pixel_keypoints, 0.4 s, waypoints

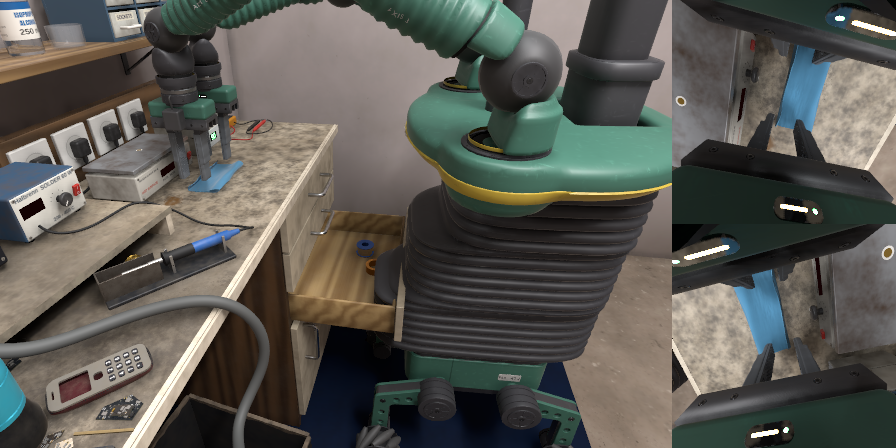R -267 -161 919, 0 85 52, -98 -9 15, 35. L -285 -104 827, 0 85 52, 98 9 -15, 35. Base. Camera 713, -2 -86 -52

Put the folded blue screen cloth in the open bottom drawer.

R386292477405377478382375479 L362313474 B500500500
